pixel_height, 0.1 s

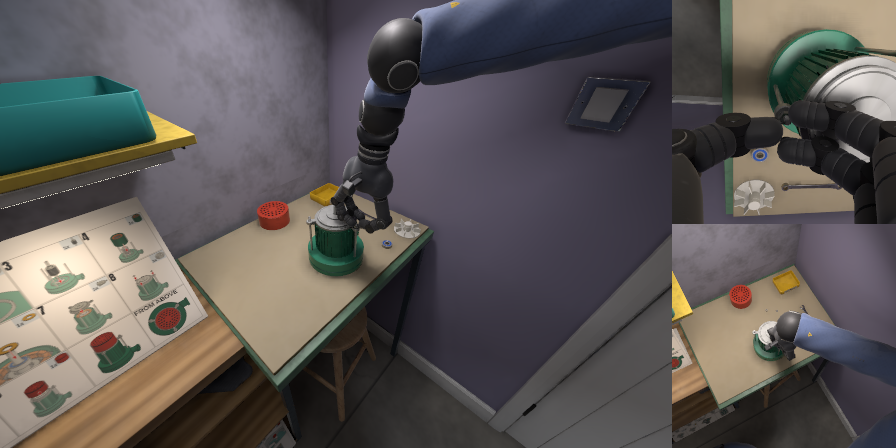R 53 375 505, -10 99 9, -76 -13 64, 0, tips 0 -13 158, 15 13 161, -15 6 157. Base. Head -8 36. Camera 535, 0 59 80, 100 0 0

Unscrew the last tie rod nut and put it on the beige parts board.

R357223160505455496501t500503498i500494497m500502501 B500500500 E500500
